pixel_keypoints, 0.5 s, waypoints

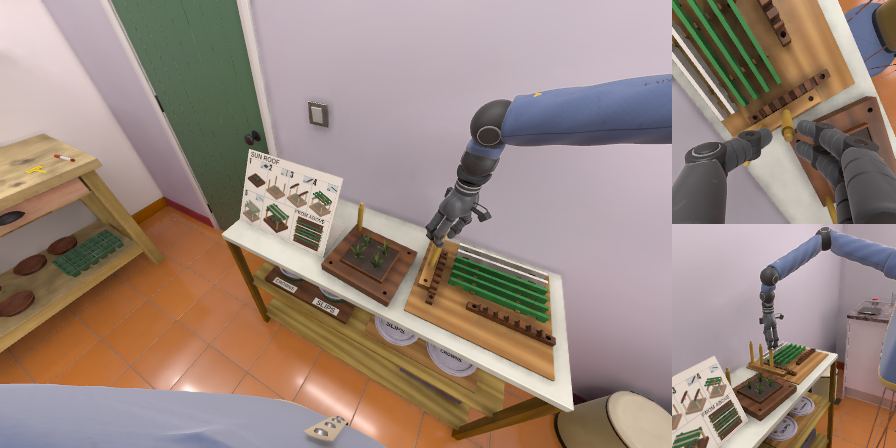R 336 38 766, 1 71 71, -90 31 -30, 30, tips 0 -27 176, 15 26 178, -15 26 178. Base. Camera 746, 0 -71 -70

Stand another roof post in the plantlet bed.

R616490545607528537599534542t500507500i500492500m500493500 B500500500
